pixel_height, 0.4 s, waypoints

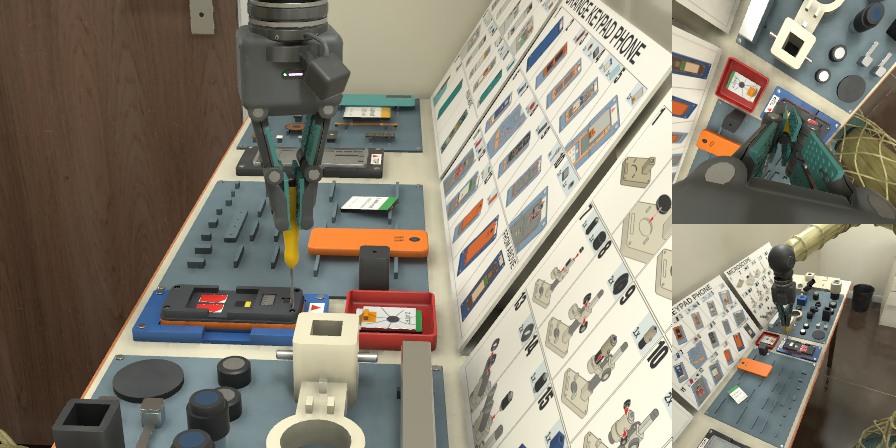R -40 276 700, -1 100 0, -98 -1 -17, 6. Base. Camera 404, 0 39 92, 100 0 0

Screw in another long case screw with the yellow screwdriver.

R290200128501406500494 B500500500
